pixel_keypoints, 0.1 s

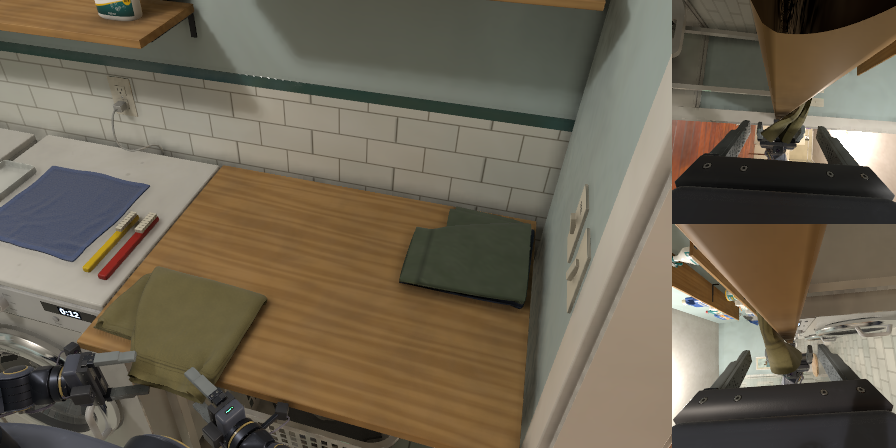R -263 316 1083, -73 -46 51, -2 75 66, 95. L -389 292 1117, 99 -11 7, -4 -77 -64, 95. Base. Camera 927, -1 -77 -64

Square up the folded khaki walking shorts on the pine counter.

R399804504355717504364768503 L242732502296693502312746502
